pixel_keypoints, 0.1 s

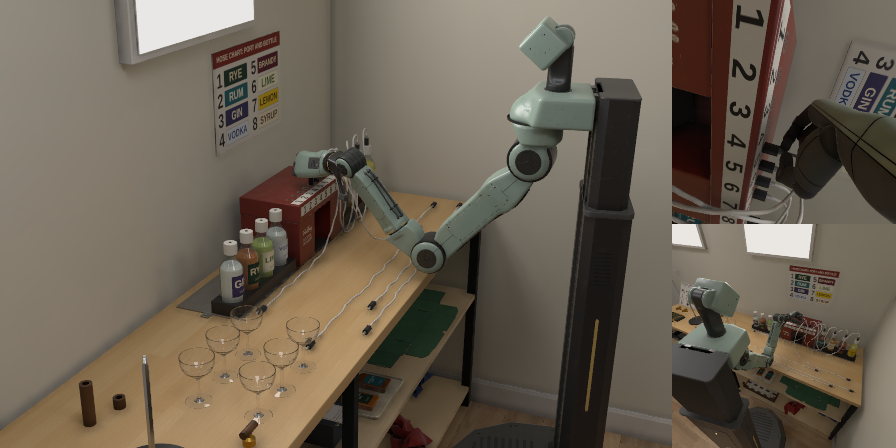R -78 -157 2838, 1 4 100, -99 -10 2, 0, tips 19 45 128, 26 64 131, 8 54 76, -14 52 68. Base. Camera 1125, 0 -93 -37

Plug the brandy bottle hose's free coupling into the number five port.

R472417500478423500469422500t504507497i501492496m500500500r500500500 B500500500
